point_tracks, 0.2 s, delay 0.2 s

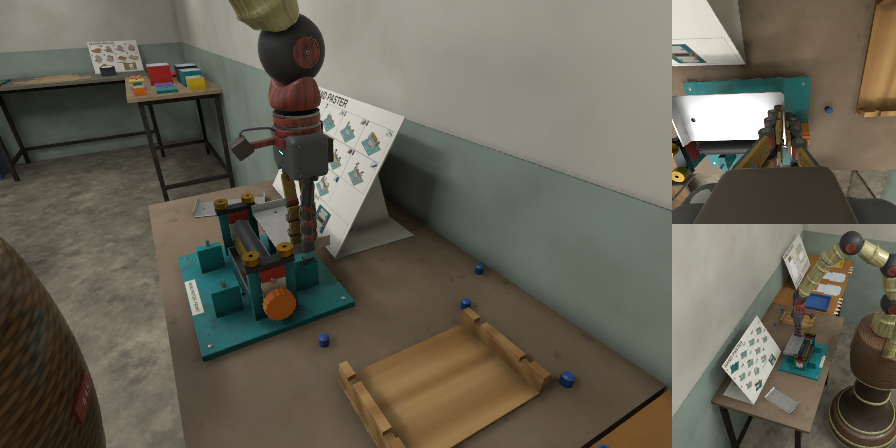R -48 25 605, 2 87 50, 45 43 -78, 2. Base. Camera 433, -3 -87 -49
0: (299.6, 168.5, 0.546)
1: (302.2, 235.7, 0.614)
2: (307.6, 242.2, 0.597)
base: (0.000, 0.000, 0.000)

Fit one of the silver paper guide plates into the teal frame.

0: (299.7, 171.3, 0.547)
1: (302.2, 238.1, 0.615)
2: (307.1, 244.1, 0.599)
